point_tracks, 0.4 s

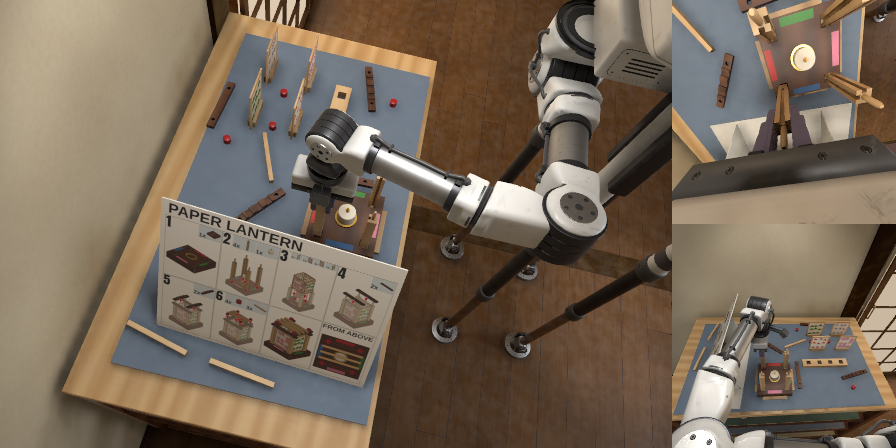R -27 -37 997, -9 44 90, 97 24 -2, 17. Base. Camera 1852, 10 -43 -90
0: (325.7, 170.8, 0.890)
1: (311.3, 201.4, 0.997)
2: (330.3, 206.2, 0.997)
base: (0.000, 0.000, 0.000)

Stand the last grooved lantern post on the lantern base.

0: (325.2, 175.2, 0.903)
1: (315.2, 206.0, 1.011)
2: (325.5, 208.6, 1.010)
